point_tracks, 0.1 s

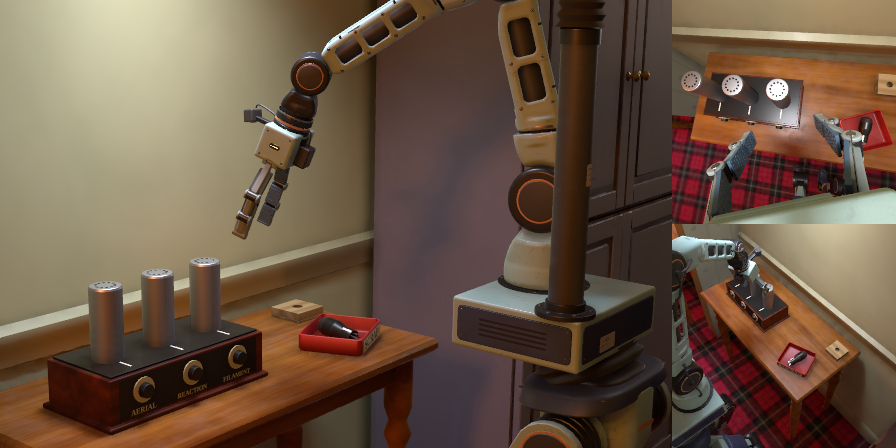R -142 -3 1830, -36 88 31, 31 -20 93, 100. Base. Camera 666, 1 -98 -21
0: (277.2, 159.2, 1.792)
1: (239.7, 228.4, 1.774)
2: (266.1, 214.6, 1.885)
base: (0.000, 0.000, 0.000)

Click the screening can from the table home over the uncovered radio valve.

0: (278.7, 157.2, 1.791)
1: (241.6, 226.7, 1.772)
2: (267.9, 212.9, 1.884)
